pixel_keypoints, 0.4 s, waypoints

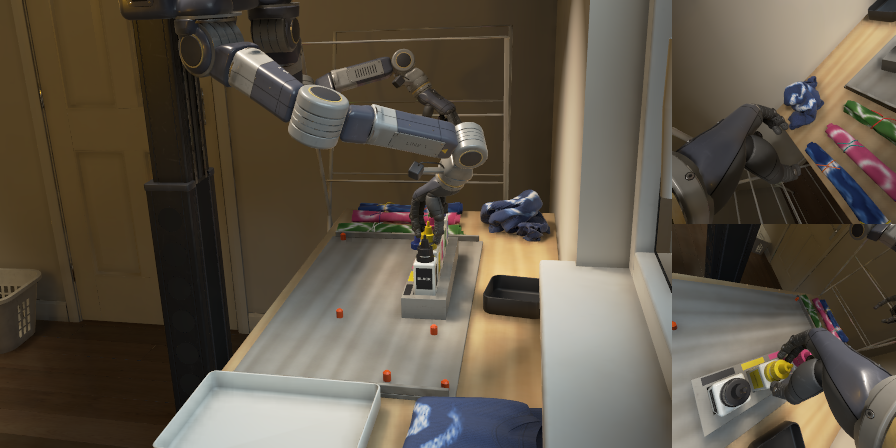R 195 21 1558, 5 95 32, -46 -26 85, 37, tips 15 21 124, 24 73 126, 6 73 125, -10 41 66, -21 39 59. L 292 -240 2082, 5 95 31, -88 -10 46, 60, tips 15 -9 124, 24 -84 125, 7 -84 125, -10 -40 66, -22 -39 60. Base. Camera 674, -5 -95 -32

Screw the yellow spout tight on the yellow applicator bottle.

R590430500606514509577511491t500499500m500500500r500500500l501500499 L602307500587370501617372499t500500500i500500500m499499500r500500500l501500500 B500500500
